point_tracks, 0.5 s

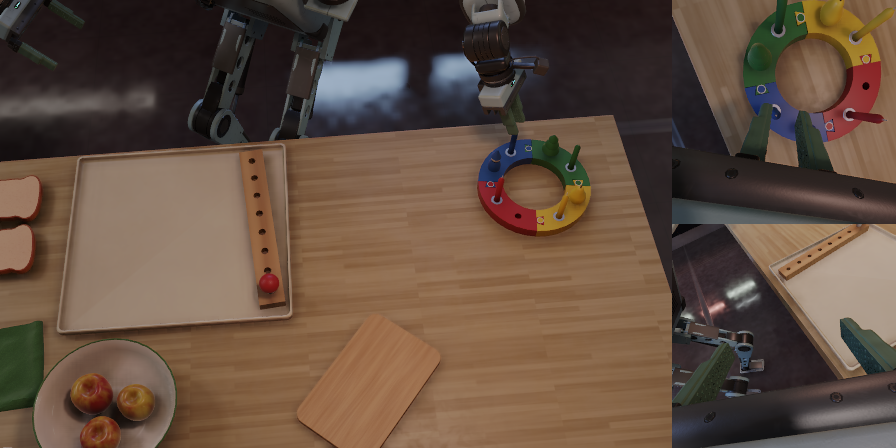R -542 -361 1692, 80 50 32, -29 80 -52, 110. L 361 -203 1705, 39 65 65, -47 75 -47, 25. Base. Camera 1464, -2 -54 -84
0: (7.5, 6.7, 1.653)
1: (77.9, 19.7, 1.726)
2: (48.2, 64.7, 1.658)
10: (498.5, 76.4, 1.628)
11: (510.4, 129.8, 1.695)
12: (518.7, 114.2, 1.716)
base: (0.000, 0.000, 0.000)

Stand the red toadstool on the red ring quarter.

0: (7.5, 6.7, 1.653)
1: (77.9, 19.7, 1.726)
2: (48.1, 64.7, 1.658)
10: (460.4, 81.3, 1.564)
11: (468.9, 139.0, 1.629)
12: (482.4, 124.7, 1.647)
